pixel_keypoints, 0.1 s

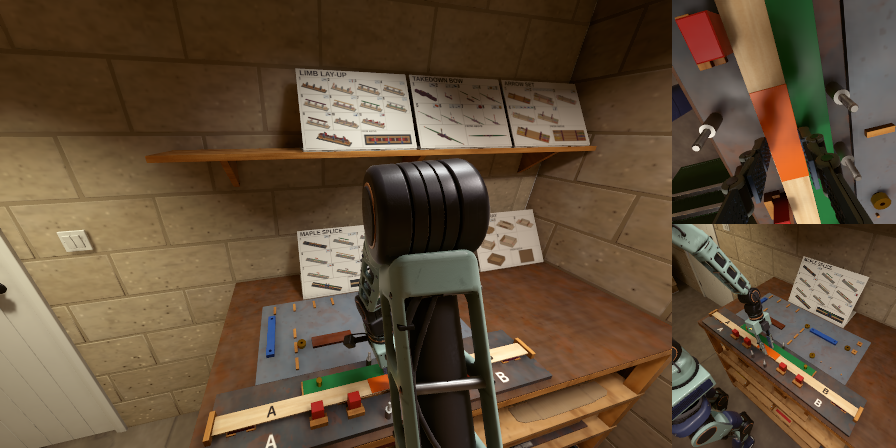R 152 423 625, 24 87 43, -24 -38 89, 36. Base. Camera 691, 0 -92 -39

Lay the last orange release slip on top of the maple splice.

R547685499559743492548707509 B500500500
